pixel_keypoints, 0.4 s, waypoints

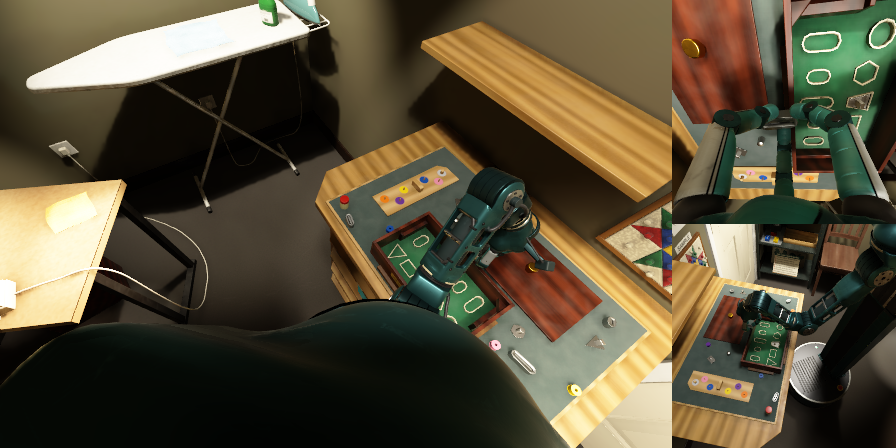R 345 69 650, 6 52 85, -100 -3 8, 20, tips 0 -16 151, 15 9 152, -18 10 153. Base. Camera 702, 0 -52 -86

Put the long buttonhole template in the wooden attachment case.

R672575441654607449642605449t499502499i492500497m511495495 B500500500
